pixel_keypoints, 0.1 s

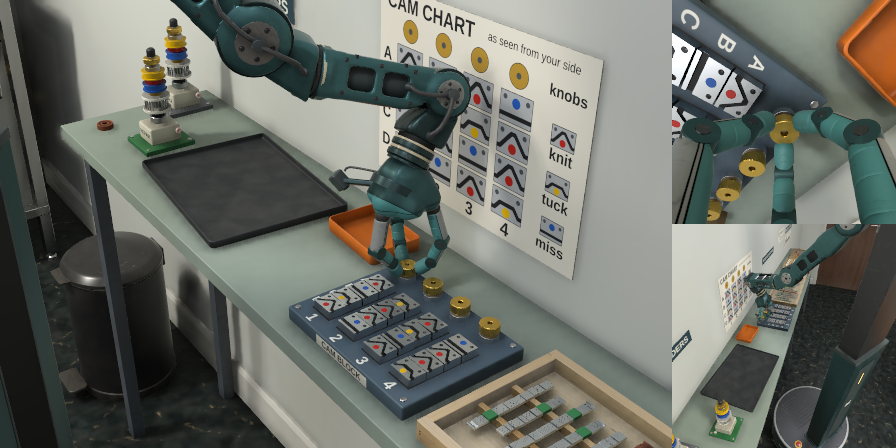R 98 54 1262, 7 86 51, 76 -37 54, 20, tips 0 -17 151, 15 9 151, -17 10 151. Base. Camera 729, -1 -87 -50

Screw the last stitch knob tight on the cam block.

R567444497560558505577554490t500510496i486492492m516490491
